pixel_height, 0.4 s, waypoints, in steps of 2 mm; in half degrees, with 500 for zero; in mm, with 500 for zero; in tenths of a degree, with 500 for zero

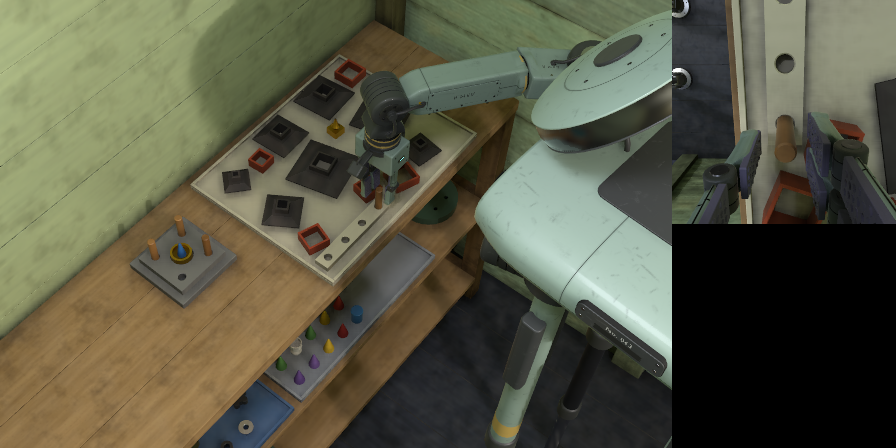R 71 1426 1107, 0 100 0, -77 0 64, 32. Base. Camera 2247, -1 81 58, 100 1 0

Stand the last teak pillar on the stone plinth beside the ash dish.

R379192406500500500500 B500500500
